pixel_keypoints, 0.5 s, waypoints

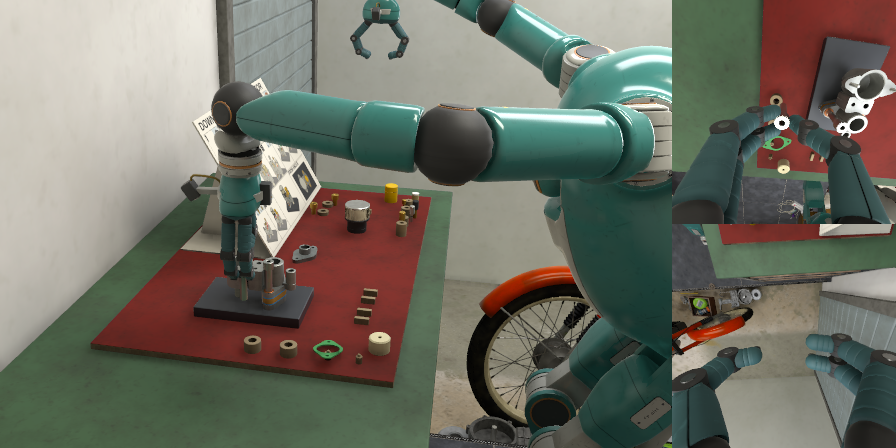R 106 -407 1779, -3 92 39, -98 -10 16, 42, tips 0 -30 129, 12 29 130, -12 29 130. L -135 62 1051, -2 92 40, 12 -39 91, 7, tips 0 13 145, 12 -12 147, -12 -11 146. Base. Camera 610, 2 -92 -39

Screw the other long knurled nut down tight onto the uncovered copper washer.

R544178500552254500530252500t500500500i500500500m500500500 L423417516421528511427535519t500495498i500505498m500502500
